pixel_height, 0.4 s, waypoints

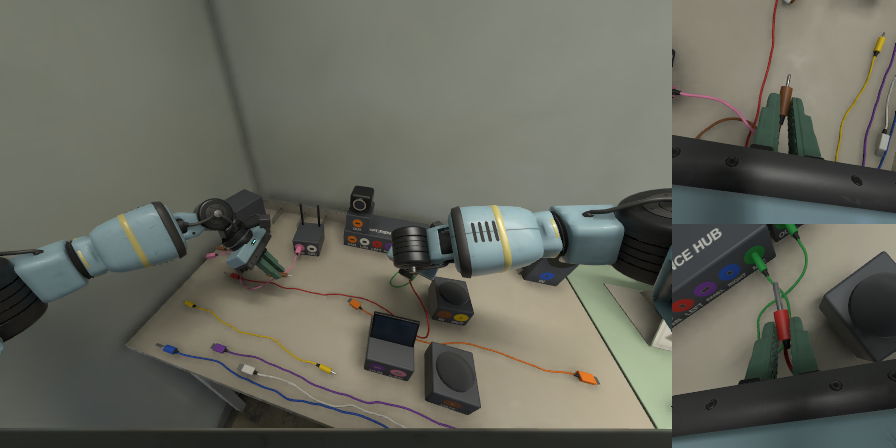R 216 481 391, 35 82 45, 80 -1 -61, 14. L -153 473 367, 57 82 -10, -17 -1 -98, 10. Base. Head 0 40. Camera 590, 0 64 76, 100 0 0

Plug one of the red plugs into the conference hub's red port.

R373256059500458500486 L276271116500500500490 B500500500
